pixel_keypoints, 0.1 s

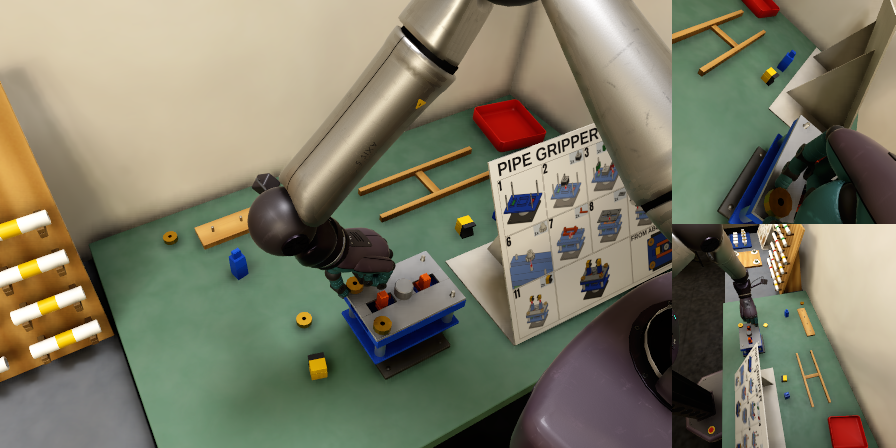R 28 86 850, -1 68 73, 85 -38 37, 14, tips 14 26 124, 17 66 124, 6 45 63, -10 42 56, -22 42 51. Camera 807, 0 -68 -73

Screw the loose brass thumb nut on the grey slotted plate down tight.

R520504499514598496521576503t500501500i500499500m500500500r500500500l501500500
